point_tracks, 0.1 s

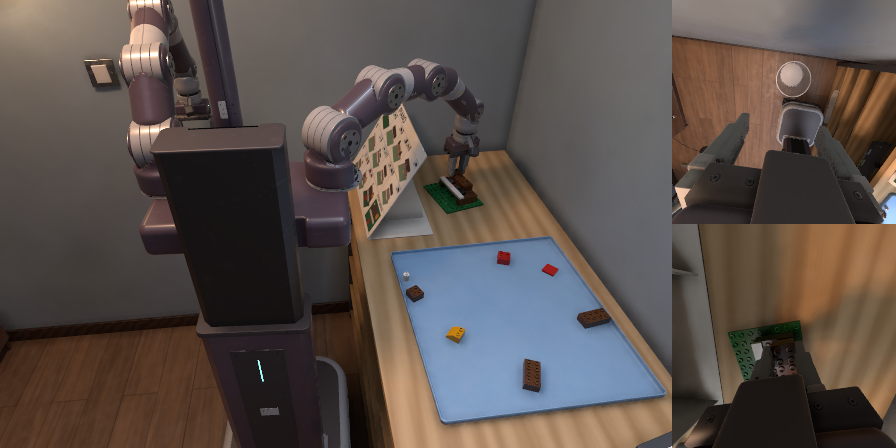R 388 -174 1536, 0 72 69, 94 -23 24, 31. L -426 -266 1485, 3 79 61, 100 -4 0, 94. Base. Camera 886, -4 -79 -62
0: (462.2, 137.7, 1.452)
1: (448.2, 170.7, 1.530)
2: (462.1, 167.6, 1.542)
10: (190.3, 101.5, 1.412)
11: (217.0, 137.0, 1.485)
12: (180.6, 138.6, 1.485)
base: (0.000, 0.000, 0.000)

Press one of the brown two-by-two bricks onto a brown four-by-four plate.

0: (462.8, 137.3, 1.449)
1: (452.9, 169.4, 1.530)
2: (458.5, 168.2, 1.535)
10: (189.8, 101.6, 1.410)
11: (216.6, 137.1, 1.484)
12: (180.2, 138.7, 1.484)
